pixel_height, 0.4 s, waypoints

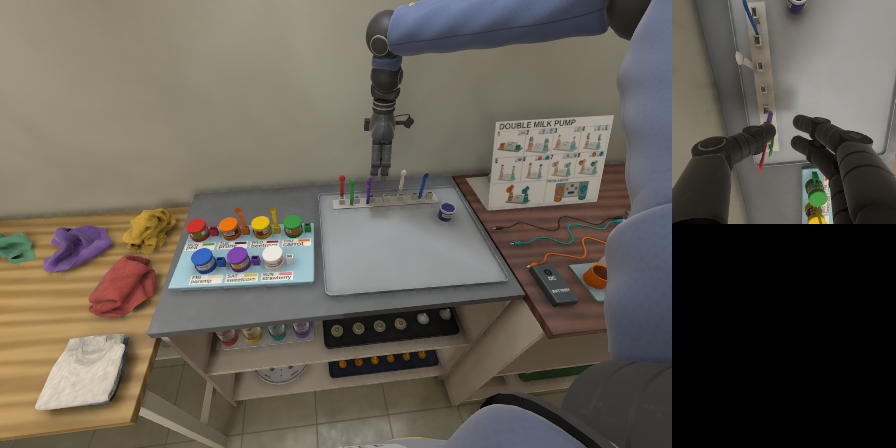R 129 529 748, 2 100 -4, -5 -4 -100, 20, tips 0 -22 176, 15 21 178, -15 21 178. Base. Head -15 46. Camera 720, 0 72 69, 100 0 0

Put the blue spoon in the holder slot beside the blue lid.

R423161173498536498499t500500500i500500500m500500499 B500500500
